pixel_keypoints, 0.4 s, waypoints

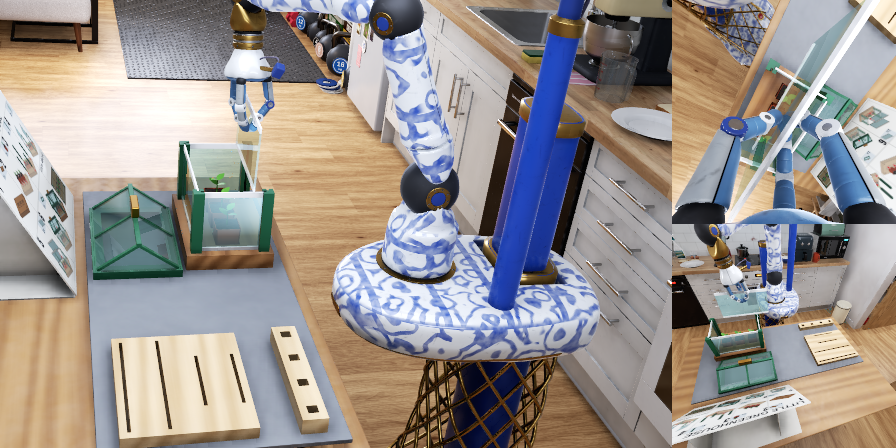R -176 -199 1852, -3 96 28, -96 4 -27, 1, tips 0 -11 147, 6 4 146, -6 4 146. Base. Camera 1873, 12 -88 -46

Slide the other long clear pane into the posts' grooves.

R423256538426343537419343538t500510495i490493494m509494494 B500500500
